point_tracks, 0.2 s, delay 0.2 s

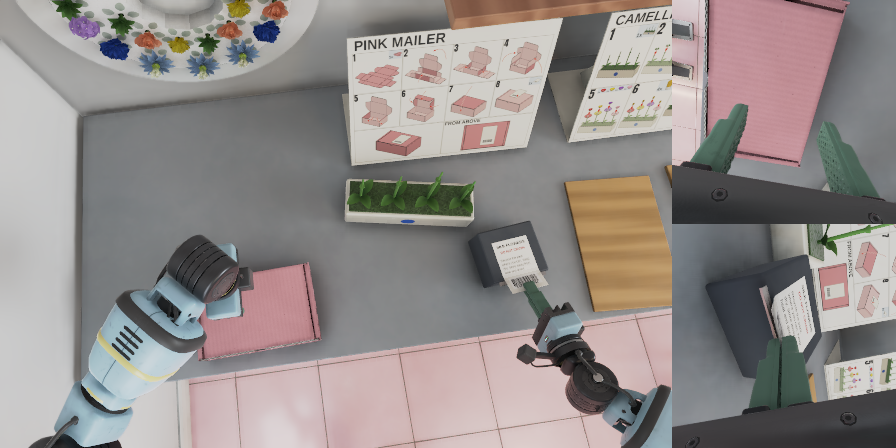R 387 130 924, -22 -71 67, -10 -66 -74, 0. L -178 118 820, 0 28 96, -14 -95 28, 60. Base. Camera 1015, 0 -27 -96
0: (561.7, 341.2, 0.844)
1: (528.0, 290.9, 0.932)
2: (530.2, 285.2, 0.917)
10: (218.4, 278.6, 0.705)
11: (233.1, 267.5, 0.831)
12: (236.5, 312.5, 0.809)
base: (0.000, 0.000, 0.000)

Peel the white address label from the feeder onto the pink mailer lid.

0: (558.5, 347.1, 0.786)
1: (523.0, 293.5, 0.875)
2: (525.2, 287.4, 0.861)
10: (218.4, 279.1, 0.703)
11: (233.0, 267.7, 0.830)
12: (236.5, 312.8, 0.808)
base: (0.000, 0.000, -0.001)
